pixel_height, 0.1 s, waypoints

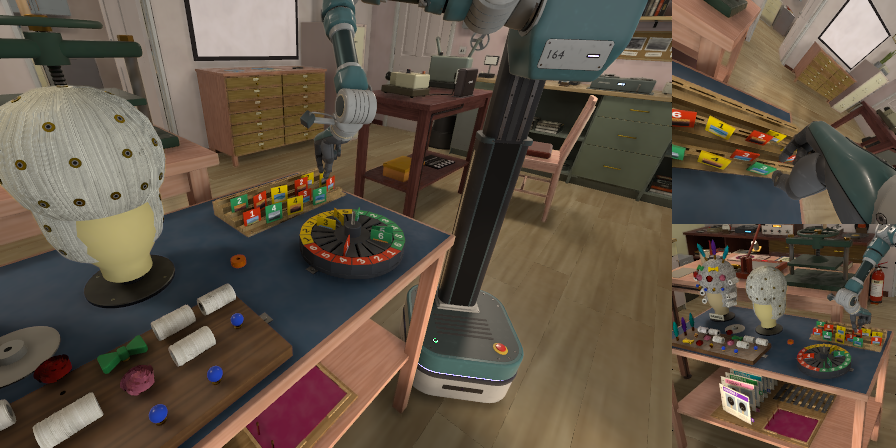R -22 306 812, -4 100 8, -44 -9 89, 6, tips 15 32 124, 16 62 125, 7 44 72, -10 41 65, -22 40 59. Base. Camera 414, 2 50 87, 100 -4 0

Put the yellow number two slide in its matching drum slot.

R309165101500479501499t500500500i500500500m500500500r500499501l501499501 B500500500
